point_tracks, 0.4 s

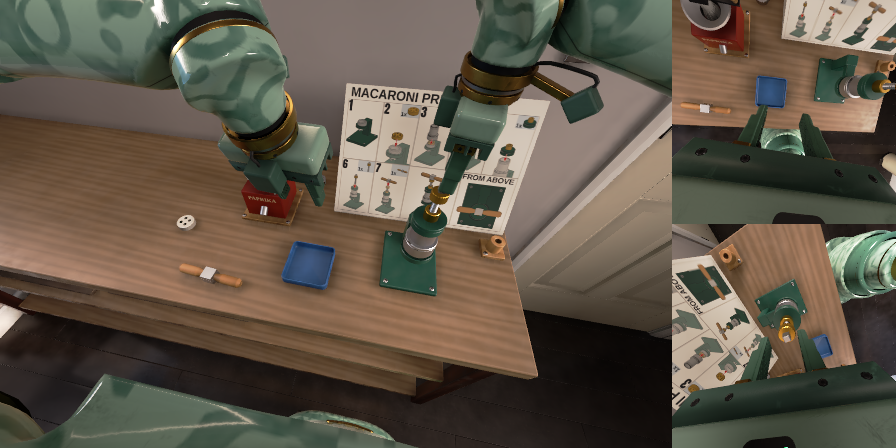R 167 -71 390, 1 61 79, -41 73 -55, 38. L -51 -45 388, 15 39 91, 94 21 -25, 46. Base. Camera 1381, 0 -62 -78
0: (486.5, 90.7, 0.295)
1: (454.1, 161.5, 0.406)
2: (446.9, 186.6, 0.374)
10: (268.2, 134.2, 0.279)
11: (320.9, 196.2, 0.380)
12: (279.2, 187.8, 0.396)
base: (0.000, 0.000, 0.000)

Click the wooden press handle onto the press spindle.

0: (543.4, 110.4, 0.304)
1: (488.1, 167.0, 0.421)
2: (503.7, 196.3, 0.390)
10: (225.6, 180.5, 0.347)
11: (270.5, 218.1, 0.458)
12: (232.2, 231.9, 0.446)
